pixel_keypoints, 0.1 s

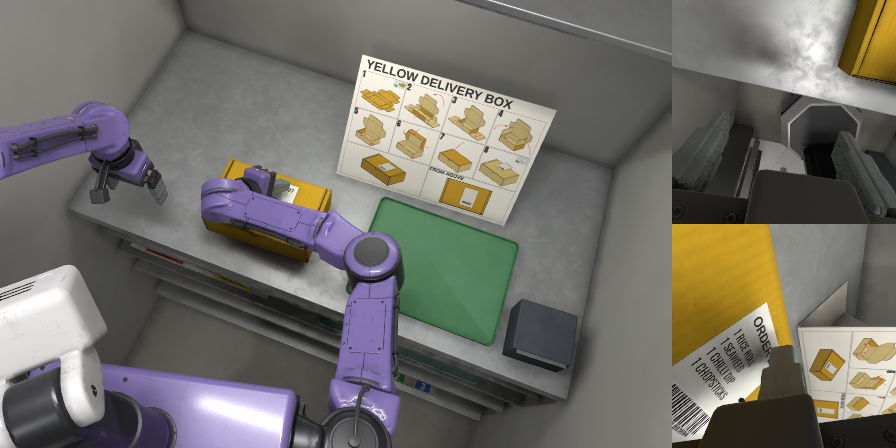R -120 -87 1234, 46 -21 86, 25 -90 -35, 0. L -392 -69 1097, -3 42 91, 95 30 -11, 94. Base. Camera 1186, 3 -42 -91

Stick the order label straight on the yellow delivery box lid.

R412443467441442472445430473 L282398500
